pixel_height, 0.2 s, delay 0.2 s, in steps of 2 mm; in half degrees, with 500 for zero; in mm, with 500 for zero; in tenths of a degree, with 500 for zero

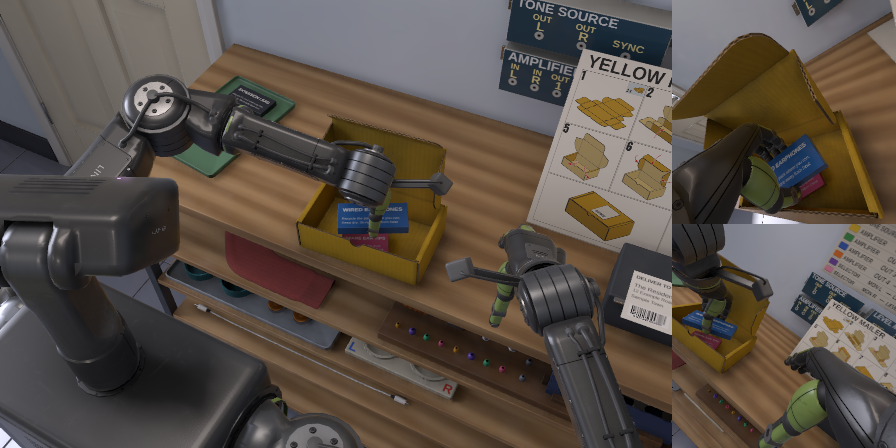R 187 779 547, -13 97 22, 27 -18 95, 96, tips 15 -12 123, 21 106 124, 4 106 125, -13 107 122, -28 103 103. L 16 843 728, -5 100 0, -5 0 -100, 48, tips 15 -15 124, 21 -79 126, 4 -79 125, -12 -79 122, -27 -76 109. Base. Camera 1704, -4 76 65, 100 6 0

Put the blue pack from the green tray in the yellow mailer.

R501279463t500500500i500500500l500502499 L375230406500500500485t502469492i499516497m500510498r500505499l500499500 B500500500
